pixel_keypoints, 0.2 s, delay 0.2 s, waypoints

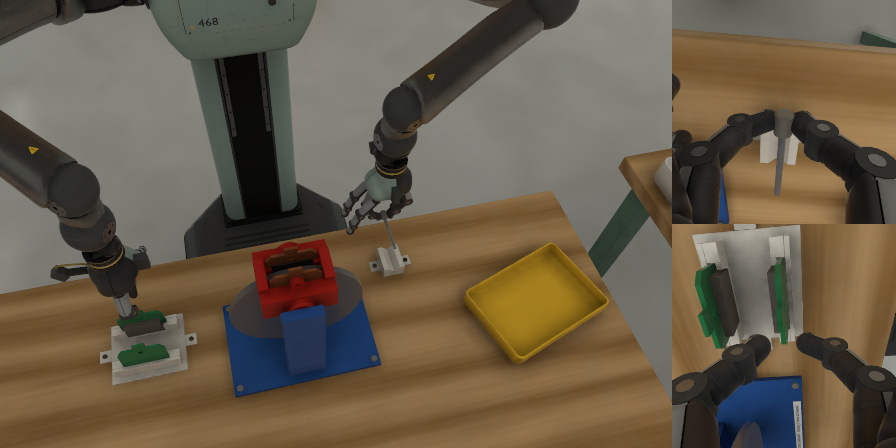R -366 137 1055, 0 58 82, -23 -80 56, 18, tips 0 -19 145, 23 99 132, 0 17 146, -23 99 132. L 100 -22 1226, -2 58 82, 97 -18 15, 7, tips 0 13 143, 23 -78 145, 0 -11 146, -23 -78 145. Base. Camera 1078, 1 -57 -82

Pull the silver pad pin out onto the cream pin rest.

R277560500297628498297596501t500500500i500504497m500500500r500504497 L552439517552491515543494516t500475485i500500500m500538474r500500500 B500500500
